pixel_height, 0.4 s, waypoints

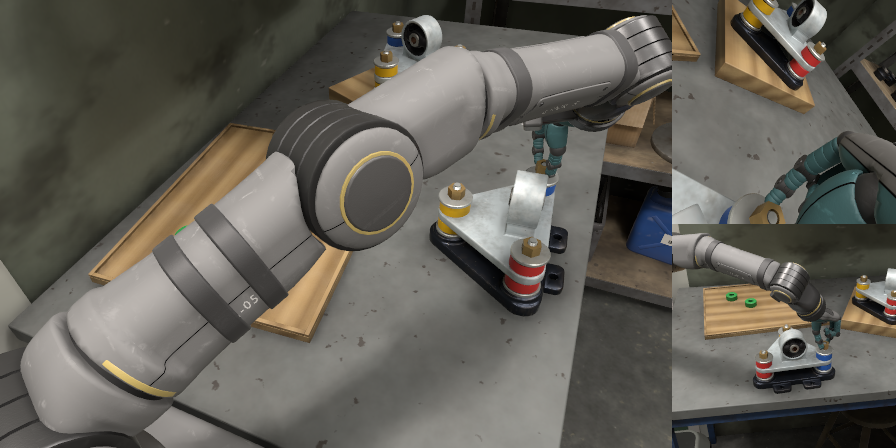R 250 417 561, 0 100 0, 3 0 100, 5, tips 8 26 105, 17 51 105, 6 37 60. Base. Camera 516, -4 67 74, 100 6 0

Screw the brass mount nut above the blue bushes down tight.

R544162099500500500499t506498500i495503500m500500499 B500500500
